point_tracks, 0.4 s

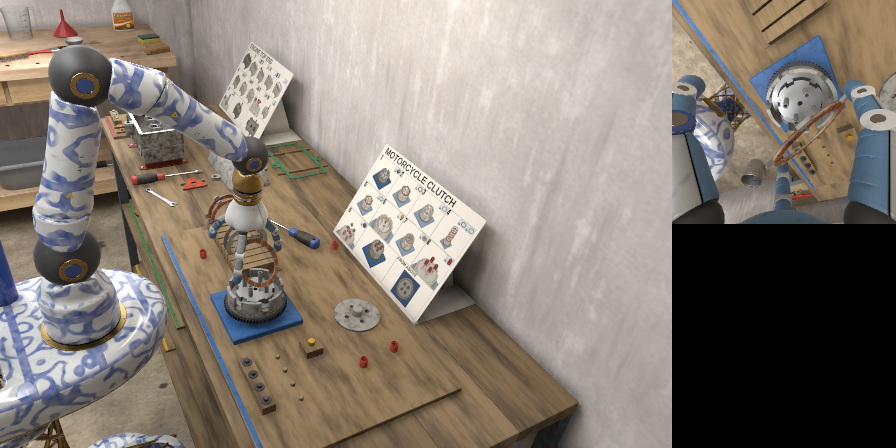R -203 66 1221, -14 80 59, 84 41 -36, 142, tips 0 -94 139, 69 38 147, -70 38 146. Base. Camera 919, 7 -83 -56
0: (246.0, 208.9, 1.150)
1: (216.1, 237.3, 1.250)
2: (272.9, 268.6, 1.192)
3: (0.000, -0.094, 0.139)
4: (0.069, 0.038, 0.147)
5: (-0.070, 0.038, 0.146)
base: (0.000, 0.000, 0.000)

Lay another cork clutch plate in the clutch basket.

0: (241.3, 214.8, 1.169)
1: (210.6, 240.5, 1.267)
2: (264.7, 273.1, 1.216)
4: (0.061, 0.036, 0.149)
5: (-0.062, 0.037, 0.149)
